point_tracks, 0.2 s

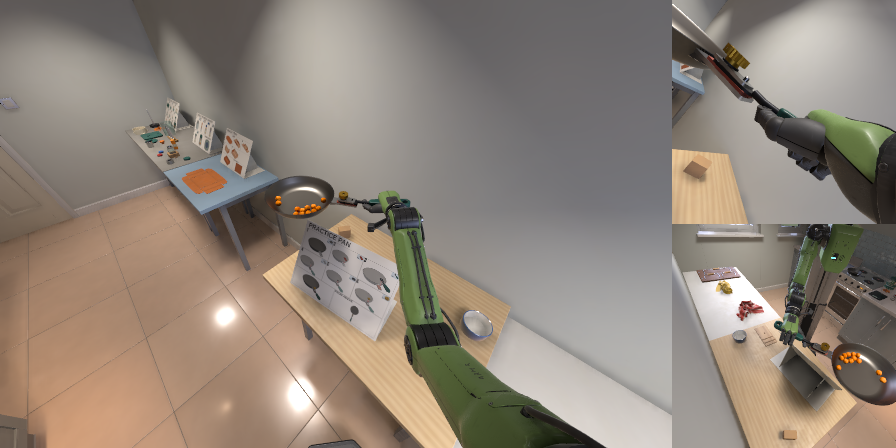R 166 -44 790, 9 31 95, -8 -94 32, 0, tips 78 74 75, 19 43 64, 5 40 64, -10 36 57. Base. Head -6 41. Camera 850, 0 -75 -66
0: (386.5, 196.0, 0.677)
1: (382.5, 213.1, 0.787)
2: (381.7, 207.8, 0.793)
3: (0.078, 0.074, 0.075)
4: (0.019, 0.043, 0.064)
5: (0.005, 0.040, 0.064)
6: (-0.010, 0.036, 0.057)
base: (0.000, 0.000, 0.000)
head: (-0.100, 0.720)

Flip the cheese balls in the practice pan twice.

0: (386.6, 194.3, 0.673)
1: (382.3, 211.3, 0.784)
2: (381.5, 206.0, 0.790)
3: (0.071, 0.087, 0.063)
4: (0.020, 0.044, 0.063)
6: (-0.010, 0.038, 0.054)
